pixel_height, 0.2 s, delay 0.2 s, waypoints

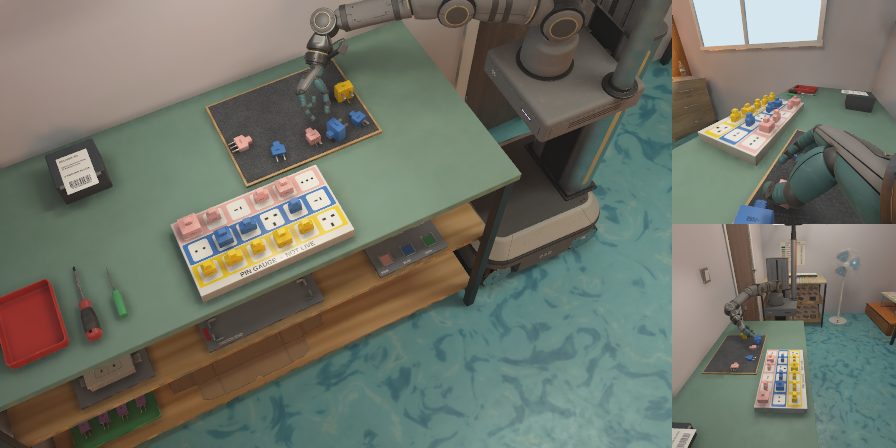R -77 1314 1120, 36 72 -59, -85 0 -52, 16, tips 13 19 104, 13 60 105, 5 36 62. Base. Camera 1415, -2 85 52, 100 3 0

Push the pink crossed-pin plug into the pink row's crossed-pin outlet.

R318112102501500500499t500501500i500500500m500500500 B510442517
